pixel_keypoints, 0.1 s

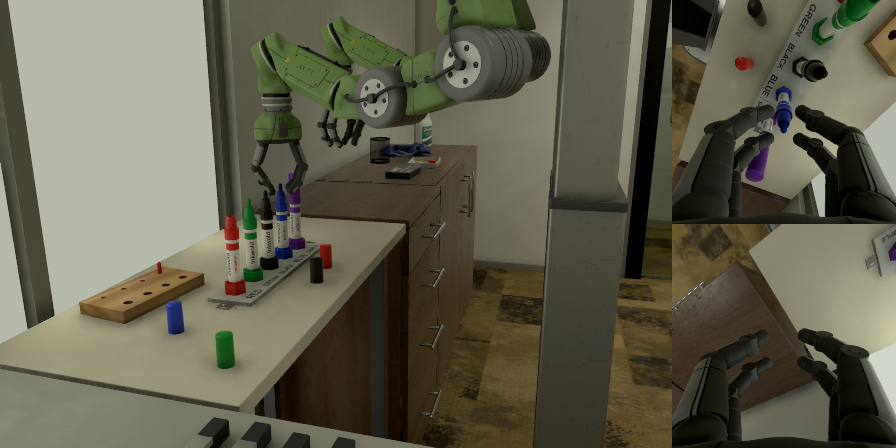R 16 -210 1559, 2 97 26, -76 19 -63, 31, tips 19 -24 147, 18 24 146, -18 23 147, -18 -23 146. L -112 -76 1247, 2 97 26, -98 6 -17, 22, tips 19 19 147, 18 -19 147, -18 -19 147, -18 19 146. Base. Camera 398, -2 -97 -25

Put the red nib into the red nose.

R504302500512373499499376502t500501499i500500500m500500500r500500500 L435334490429425490447424490t500500500i500500500m500500499r500500499 B500500500
